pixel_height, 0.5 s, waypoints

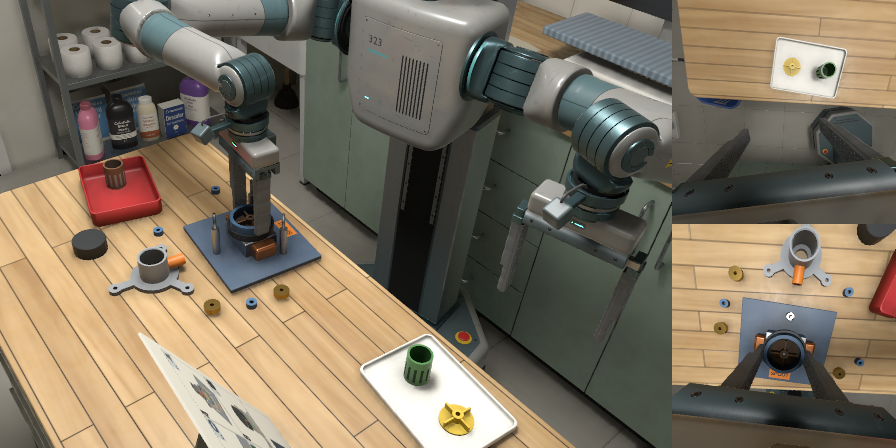R -114 707 918, 0 100 0, -56 0 83, 71. L 324 609 623, 0 100 0, -78 -1 63, 128. Camera 777, 3 62 79, 100 -5 0

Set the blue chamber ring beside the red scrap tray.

R246191115500500500490 L551304168
